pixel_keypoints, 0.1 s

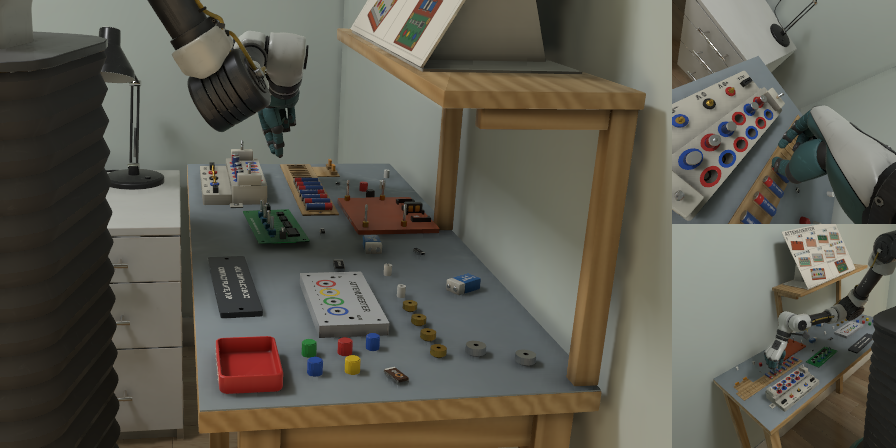R -118 -148 1728, 11 93 34, -37 -28 88, 6, tips 15 32 124, 16 62 126, 7 43 74, -10 40 66, -21 40 59. Base. Camera 474, 4 -95 -31

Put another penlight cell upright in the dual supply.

R426314506453398506449393509t500500500i500499500m500500500r500500500l500500500
